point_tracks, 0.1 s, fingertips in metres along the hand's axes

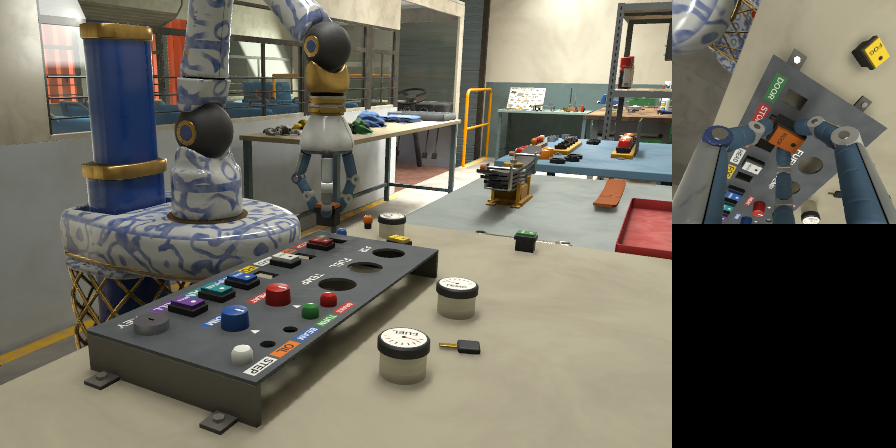R -16 -30 976, -1 97 25, 88 13 -46, 28, tips 0 -22 146, 19 11 146, -20 11 146. Base. Camera 322, 1 -97 -24
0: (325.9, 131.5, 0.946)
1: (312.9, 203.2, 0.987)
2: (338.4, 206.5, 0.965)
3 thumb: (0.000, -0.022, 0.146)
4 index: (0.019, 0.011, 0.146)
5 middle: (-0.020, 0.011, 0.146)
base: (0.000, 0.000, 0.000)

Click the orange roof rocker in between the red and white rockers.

0: (309.0, 138.8, 0.904)
1: (299.7, 214.0, 0.941)
2: (318.0, 216.6, 0.925)
3 thumb: (0.000, -0.015, 0.143)
4 index: (0.009, 0.005, 0.142)
5 middle: (-0.010, 0.006, 0.142)
